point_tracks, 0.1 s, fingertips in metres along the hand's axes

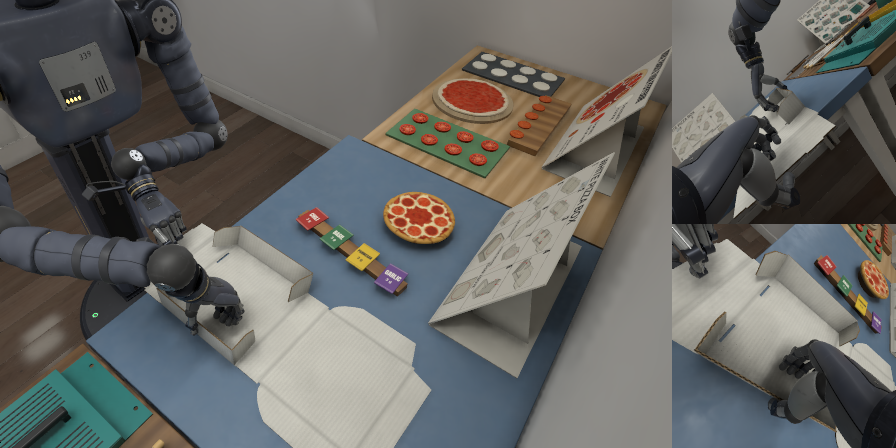R -254 193 907, -23 83 50, 59 -30 75, 46, tips 15 16 124, 21 77 126, 4 78 125, -13 78 122, -27 80 109. L -385 64 1054, 22 87 44, -58 -25 78, 29, tips 16 -16 107, 16 -78 108, 6 -43 75, -10 -40 66, -22 -39 60. Base. Camera 821, 3 -69 -72
0: (212.1, 273.3, 0.847)
1: (192.7, 328.3, 0.882)
2: (219.3, 313.1, 0.932)
3 thumb: (0.015, 0.016, 0.124)
4 index: (0.021, 0.077, 0.126)
5 middle: (0.004, 0.078, 0.125)
6 ring: (-0.013, 0.078, 0.122)
7 little: (-0.027, 0.080, 0.109)
10: (146.4, 204.5, 1.000)
11: (164.4, 247.7, 1.073)
12: (170.7, 254.1, 1.035)
13 thumb: (0.016, -0.016, 0.107)
14 index: (0.016, -0.078, 0.108)
15 middle: (0.006, -0.043, 0.075)
16 ring: (-0.010, -0.040, 0.066)
17 little: (-0.022, -0.039, 0.060)
base: (0.000, 0.000, 0.000)

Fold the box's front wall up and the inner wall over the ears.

0: (213.8, 277.1, 0.856)
1: (192.6, 332.2, 0.888)
2: (220.5, 316.2, 0.942)
3 thumb: (0.015, 0.020, 0.124)
4 index: (0.021, 0.092, 0.126)
5 middle: (0.003, 0.078, 0.126)
10: (148.4, 207.8, 1.007)
11: (166.3, 250.7, 1.079)
12: (172.5, 257.1, 1.040)
17 little: (-0.021, -0.038, 0.059)
